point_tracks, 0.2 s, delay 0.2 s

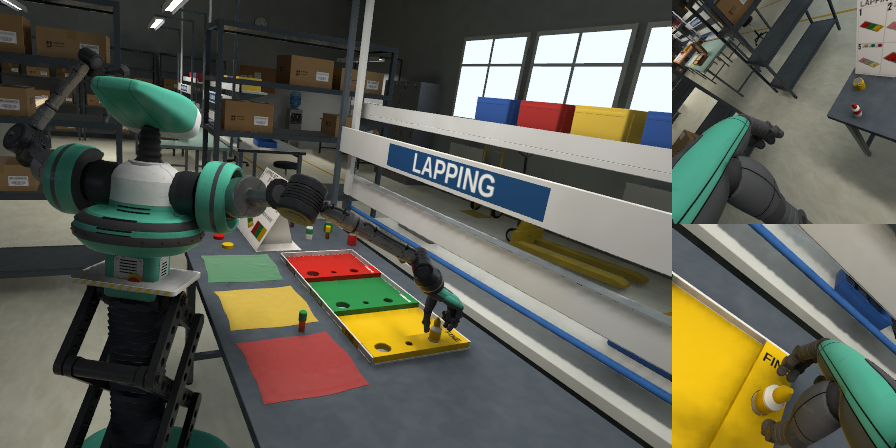R 274 274 1240, -11 95 29, 91 -1 42, 53, tips 15 13 125, 24 80 126, 7 81 125, -10 40 66, -21 39 60. L -778 -368 1627, -11 95 28, -9 27 -96, 96, tips 15 12 123, 21 -106 124, 4 -106 125, -13 -107 122, -28 -104 102. Base. Camera 1491, 11 -96 -27
0: (445.2, 284.3, 1.205)
1: (425.8, 326.7, 1.224)
2: (448.0, 323.8, 1.255)
3: (0.015, 0.013, 0.125)
4: (0.024, 0.080, 0.126)
5: (0.007, 0.081, 0.125)
6: (-0.010, 0.040, 0.066)
7: (-0.021, 0.039, 0.060)
10: (113.1, 83.0, 1.594)
11: (104.7, 119.3, 1.571)
12: (122.7, 117.6, 1.683)
13: (0.015, 0.012, 0.123)
14: (0.021, -0.106, 0.124)
15: (0.004, -0.106, 0.125)
16: (-0.013, -0.107, 0.122)
17: (-0.028, -0.104, 0.102)
base: (0.000, 0.000, 0.000)

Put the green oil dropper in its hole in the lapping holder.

0: (448.3, 268.2, 1.193)
1: (428.6, 311.3, 1.212)
2: (450.9, 308.7, 1.242)
7: (-0.021, 0.039, 0.059)
10: (113.1, 83.0, 1.594)
11: (104.6, 119.3, 1.571)
12: (122.7, 117.6, 1.683)
